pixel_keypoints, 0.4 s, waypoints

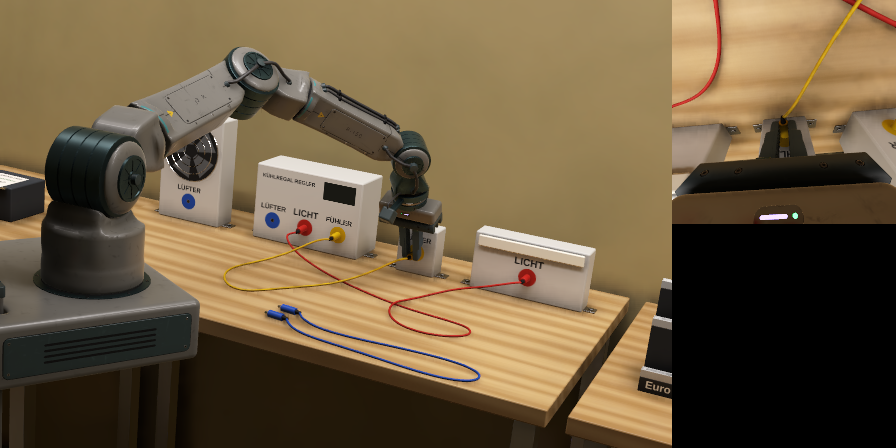R 146 54 2166, 6 80 59, -90 -21 38, 11. Base. Camera 684, 9 -96 -27

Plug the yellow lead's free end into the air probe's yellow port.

R575464506581540508573536506 B500500500
